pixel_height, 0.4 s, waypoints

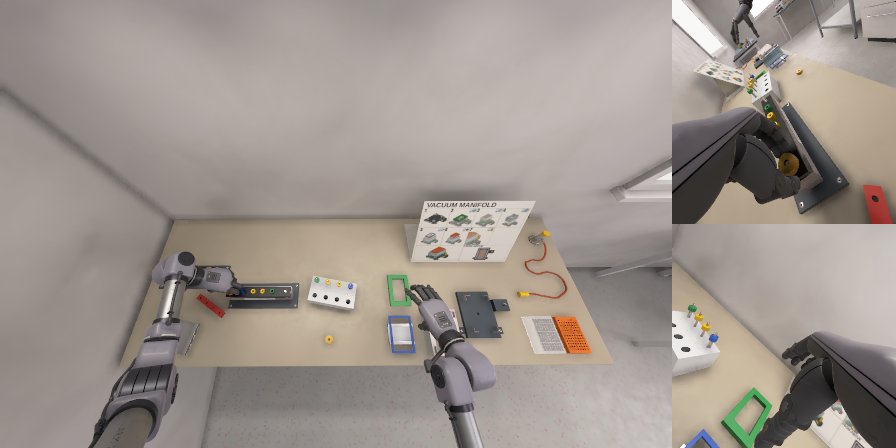R 255 760 100, -9 94 33, -25 -34 91, 96, tips 15 -12 123, 26 105 124, 5 106 125, -16 106 122, -40 102 103. L -400 861 175, -2 100 -1, -100 -2 1, 35, tips 15 -22 124, 23 -72 126, 5 -71 125, -11 -40 66, -27 -37 59. Base. Head 0 62. Camera 968, 0 88 47, 100 0 0

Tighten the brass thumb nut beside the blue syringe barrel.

R415307208500500500500t500500500 L229289106501393499501t500500500i500500500r500500500l500500500 B500500500
